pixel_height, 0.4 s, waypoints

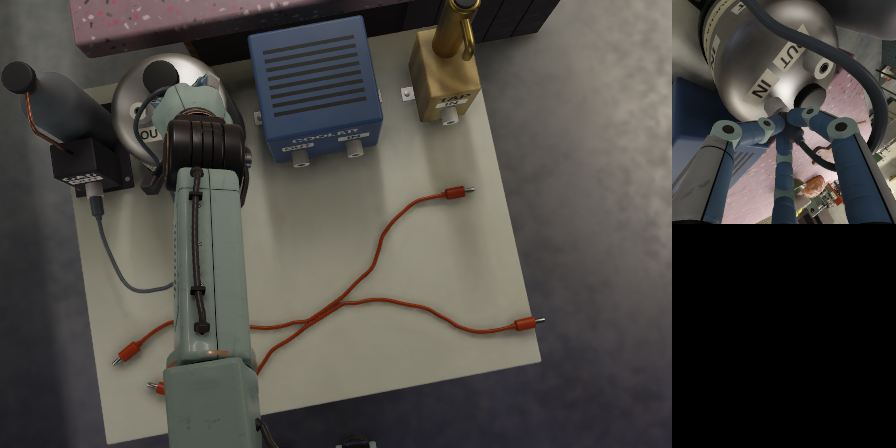R -203 881 272, -26 83 48, -35 -55 76, 9, tips 0 -8 144, 15 4 146, -13 8 146. Base. Camera 1096, 0 99 12, 100 0 0

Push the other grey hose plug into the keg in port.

R184099227499500500516t500485503i505506501m494503501 B500500500
